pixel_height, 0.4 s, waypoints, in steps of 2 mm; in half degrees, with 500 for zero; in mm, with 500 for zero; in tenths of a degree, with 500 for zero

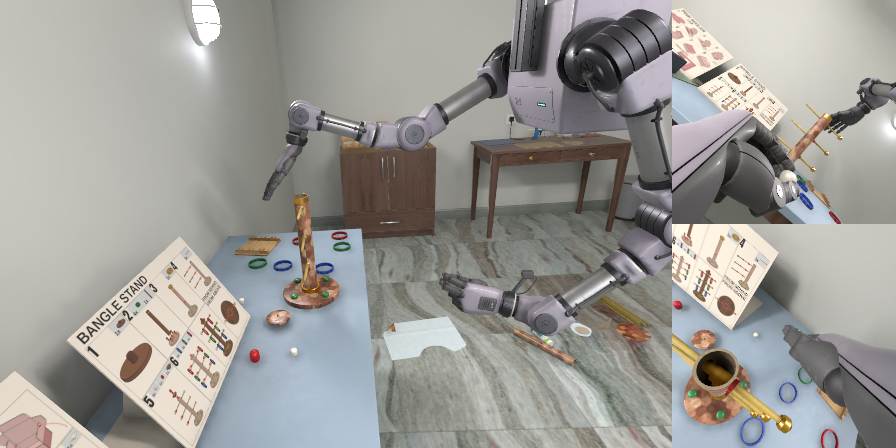R -138 303 1089, 34 94 -1, -94 34 -5, 28, tips 55 104 74, 30 140 101, 5 154 102, -20 144 98, -44 123 85. L 262 509 864, -49 0 87, 84 26 47, 9, tips 15 -33 124, 21 -58 125, 5 -57 125, -12 -43 56, -28 -40 51. Base. Camera 1380, -3 36 93, 100 7 0

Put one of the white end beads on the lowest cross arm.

R297189539500500500499t500500500i500503496m500500500r500499500l500501499 L447277436500500500491t502482493i499508497m500510495r500500501l500500500 B550534458
